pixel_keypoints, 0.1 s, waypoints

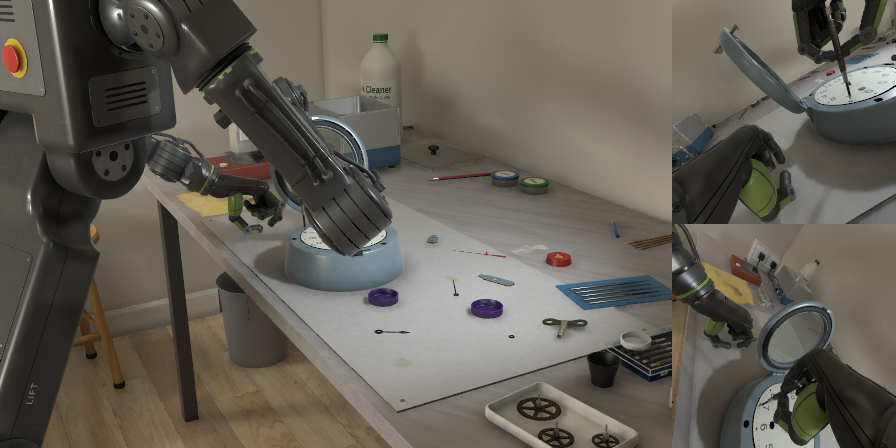R -54 -48 1439, 10 91 40, 28 -41 87, 0, tips 17 36 107, 19 53 108, 7 45 63, -10 43 56, -22 41 51. L -129 13 1585, 40 89 22, -86 45 -23, 3, tips 17 -34 107, 18 -60 107, 6 -43 74, -10 -40 66, -21 -39 59. Base. Camera 554, -4 -94 -33

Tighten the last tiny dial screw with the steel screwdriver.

R462356499468459500467453501t502513493i503488491r500500500l501500501 L404423499425514500437504501t500500500i500500500m500500500r500500499l500500500 B500500500
